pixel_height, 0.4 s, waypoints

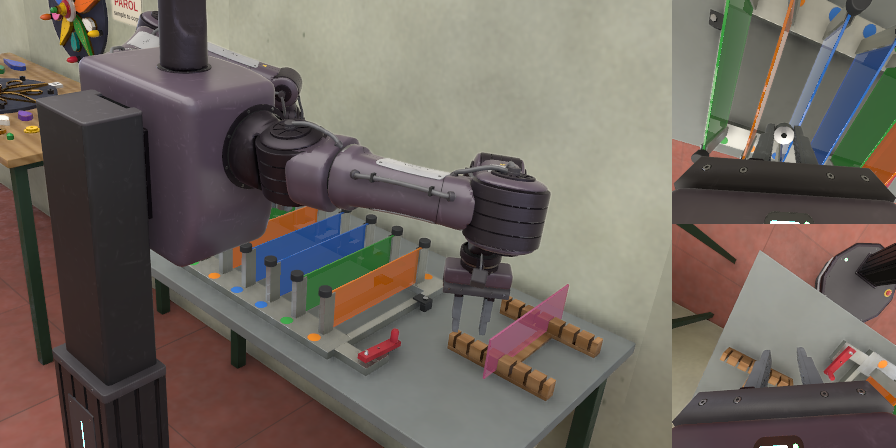R 275 708 1080, 0 100 0, -99 0 13, 36. L -88 717 1572, 0 100 0, 88 0 -48, 26. Base. Camera 891, 2 44 90, 100 -6 0

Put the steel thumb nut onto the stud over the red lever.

R468324182 L281203174500500500474 B493408501
